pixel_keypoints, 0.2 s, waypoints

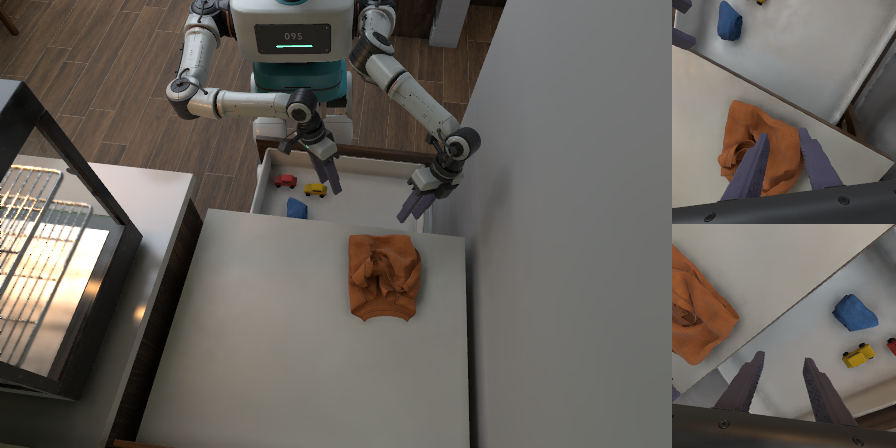R -16 -111 1219, 24 63 74, -57 -53 63, 54. L 192 -23 1160, -33 58 74, 84 -19 52, 41. Base. Camera 1829, 1 -50 -87

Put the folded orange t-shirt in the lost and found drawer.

R482396491502454492490435490 L594444502580483501565493502 B500500500
